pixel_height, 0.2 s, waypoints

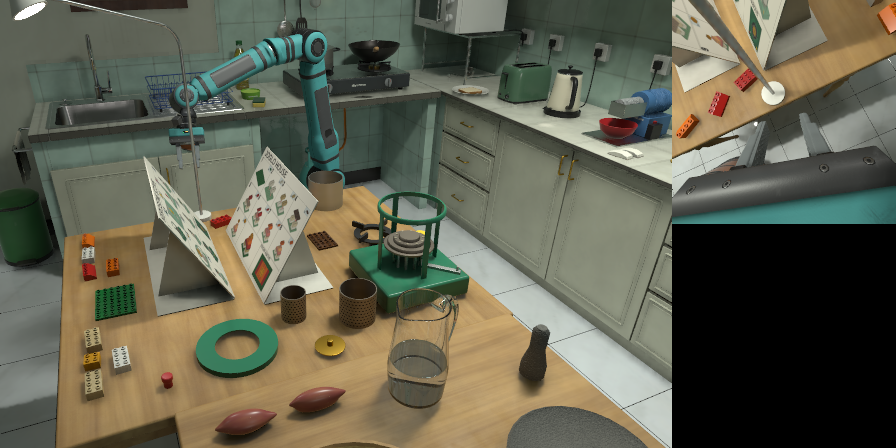R -486 655 1654, 9 87 -48, -98 0 -18, 43. Base. Camera 811, 0 47 88, 100 -1 0

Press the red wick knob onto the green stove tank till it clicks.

R188164157500501500500 B496472511
